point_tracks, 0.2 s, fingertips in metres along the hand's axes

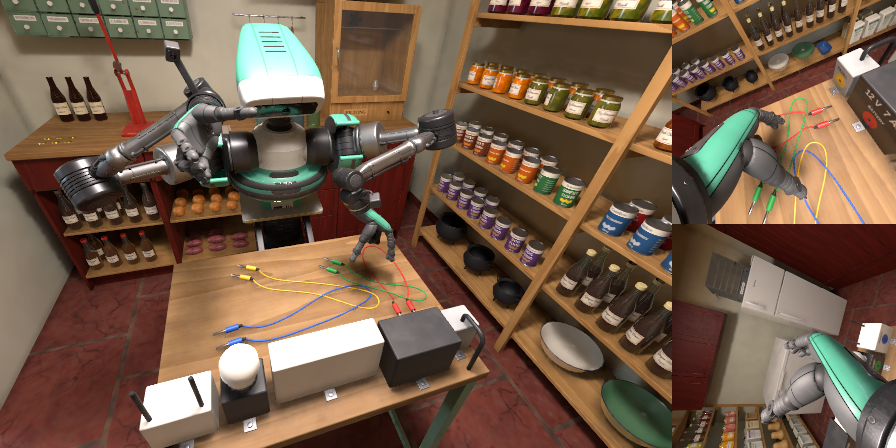R -164 -130 452, 80 26 -55, -54 72 -44, 96, tips 15 -12 123, 21 106 124, 4 106 125, -13 107 122, -28 104 102. L 96 86 815, -16 95 26, -89 -2 -46, 96, tips 15 12 123, 24 -105 124, 6 -106 125, -10 -40 66, -21 -39 60. Base. Camera 658, 5 -81 -58
0: (179.7, 126.6, 0.517)
1: (248.8, 111.8, 0.477)
2: (193.3, 159.2, 0.427)
3 thumb: (0.015, -0.012, 0.123)
4 index: (0.021, 0.106, 0.124)
5 middle: (0.004, 0.106, 0.125)
6 ring: (-0.013, 0.107, 0.122)
7 little: (-0.028, 0.104, 0.102)
10: (380.5, 212.0, 0.784)
11: (352.5, 256.4, 0.788)
12: (389.2, 255.3, 0.842)
13 thumb: (0.015, 0.012, 0.123)
14 index: (0.024, -0.105, 0.124)
15 middle: (0.006, -0.106, 0.125)
16 ring: (-0.010, -0.040, 0.066)
17 little: (-0.021, -0.039, 0.060)
base: (0.000, 0.000, 0.000)

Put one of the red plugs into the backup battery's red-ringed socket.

0: (179.8, 126.5, 0.518)
1: (248.9, 111.8, 0.478)
2: (193.4, 159.1, 0.427)
10: (385.0, 210.4, 0.787)
11: (361.8, 256.7, 0.802)
12: (400.1, 251.6, 0.843)
15 middle: (0.005, -0.106, 0.125)
16 ring: (-0.010, -0.041, 0.066)
17 little: (-0.022, -0.038, 0.061)
